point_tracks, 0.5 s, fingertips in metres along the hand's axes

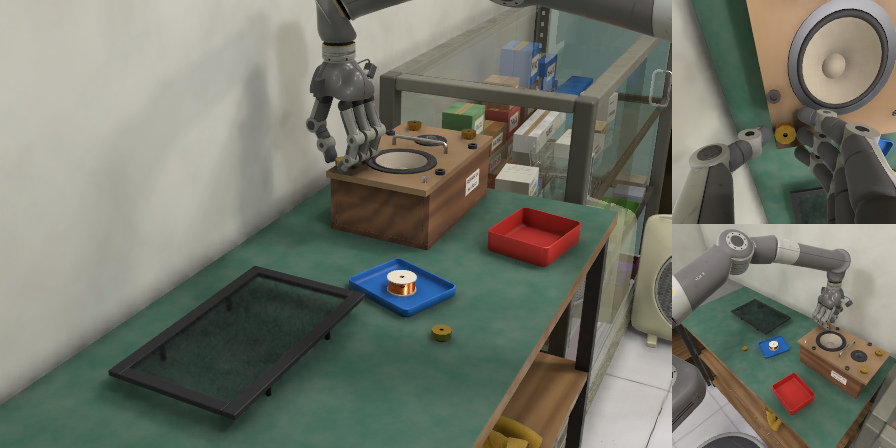R 12 -129 1589, 4 92 39, 76 23 -61, 33, tips 0 -29 175, 30 27 178, 0 27 178, -30 27 178. Base. Camera 683, -1 -91 -41
0: (339.2, 89.0, 1.543)
1: (330.5, 150.5, 1.606)
2: (352.5, 155.7, 1.573)
3 thumb: (0.000, -0.029, 0.175)
4 index: (0.030, 0.027, 0.178)
5 middle: (0.000, 0.027, 0.178)
6 ring: (-0.030, 0.027, 0.178)
base: (0.000, 0.000, 0.000)

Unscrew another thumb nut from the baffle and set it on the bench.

0: (339.5, 89.2, 1.542)
1: (333.6, 151.4, 1.601)
2: (349.9, 155.2, 1.577)
3 thumb: (0.000, -0.020, 0.175)
4 index: (0.030, 0.022, 0.178)
5 middle: (0.000, 0.022, 0.178)
6 ring: (-0.030, 0.023, 0.178)
